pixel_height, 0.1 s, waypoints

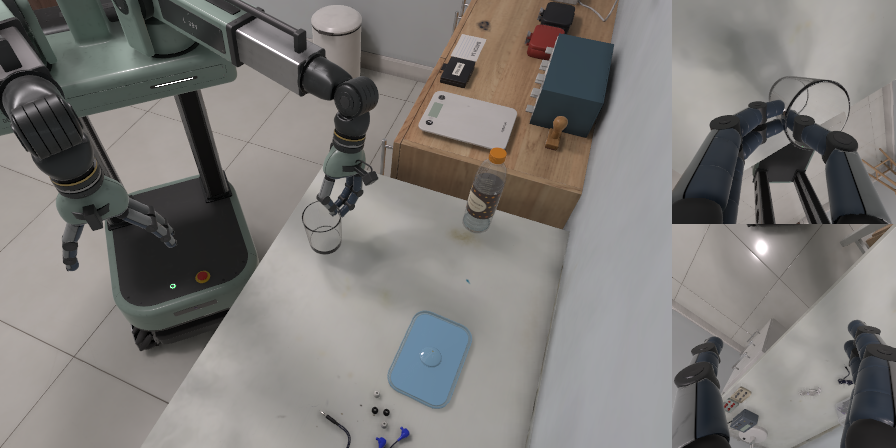R -345 626 456, 0 100 0, 93 0 36, 126, tips 0 -75 146, 12 74 147, -12 74 147. L -12 779 663, -16 96 -22, -78 -26 -57, 0, tips 0 7 145, 12 -7 146, -12 -7 146. Camera 897, -1 78 62, 100 2 0

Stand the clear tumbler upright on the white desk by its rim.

R120247271 L334210121499500500500t500478487i500516492m500516492
